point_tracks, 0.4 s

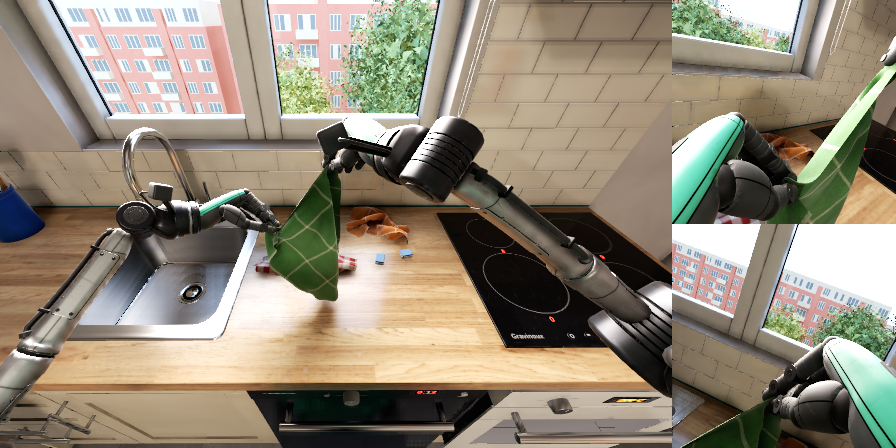R -2 -100 437, -42 31 85, -7 -95 31, 0, tips 17 46 125, 28 51 126, 4 46 125, -13 47 122, -27 49 110. L -130 1 521, 83 48 30, -25 79 -56, 0, tips 12 -38 125, 17 -50 125, 3 -49 126, -12 -47 122, -28 -48 109. Base. Head 0 39. Camera 734, 0 -77 -63
0: (371.5, 119.1, 0.335)
1: (334.1, 170.2, 0.434)
2: (333.4, 160.0, 0.440)
3: (0.017, 0.046, 0.125)
4: (0.028, 0.051, 0.126)
5: (0.004, 0.046, 0.125)
6: (-0.013, 0.047, 0.122)
7: (-0.027, 0.049, 0.110)
10: (215.4, 193.5, 0.485)
11: (270.0, 227.5, 0.515)
12: (273.8, 219.8, 0.527)
13: (0.012, -0.038, 0.125)
14: (0.017, -0.050, 0.125)
15: (0.003, -0.049, 0.126)
16: (-0.012, -0.047, 0.122)
17: (-0.028, -0.048, 0.109)
base: (0.000, 0.000, 0.000)
head: (0.001, 0.680)

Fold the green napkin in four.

0: (371.8, 118.8, 0.335)
1: (334.3, 170.0, 0.434)
2: (333.5, 159.8, 0.440)
3: (0.018, 0.070, 0.114)
4: (0.020, 0.036, 0.120)
5: (0.005, 0.040, 0.122)
10: (215.4, 193.6, 0.485)
11: (269.9, 227.5, 0.516)
12: (273.7, 219.9, 0.527)
13: (0.018, -0.064, 0.114)
14: (0.020, -0.035, 0.119)
15: (0.005, -0.041, 0.122)
head: (0.003, 0.681)
